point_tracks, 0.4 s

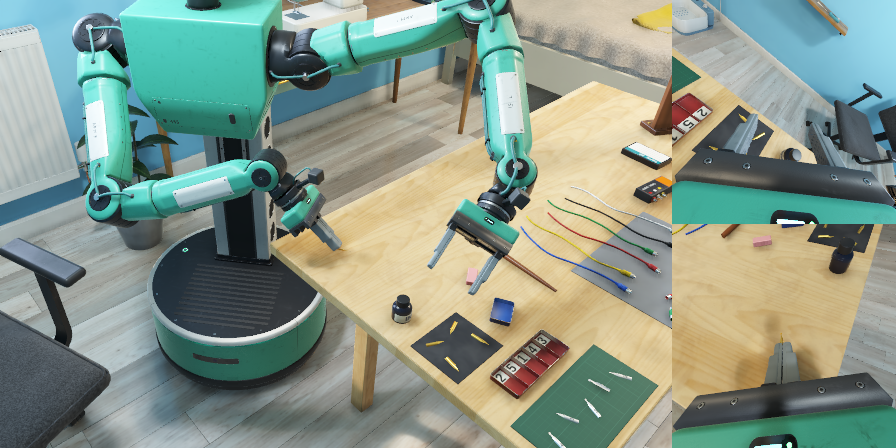R -3 40 1209, 65 71 25, -28 54 -80, 0. L 201 86 980, -56 80 -20, -83 -54 13, 70. Camera 803, 2 -79 -61
0: (295.2, 200.8, 1.179)
1: (334.8, 239.5, 1.217)
2: (332.1, 244.8, 1.202)
10: (488.6, 217.2, 1.005)
11: (430.3, 259.0, 0.986)
12: (475.8, 288.5, 0.974)

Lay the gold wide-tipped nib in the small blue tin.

0: (294.3, 191.6, 1.177)
1: (336.8, 229.6, 1.206)
2: (335.3, 233.5, 1.188)
10: (482.4, 210.2, 1.018)
11: (416.2, 239.7, 1.016)
12: (452.5, 276.3, 1.013)
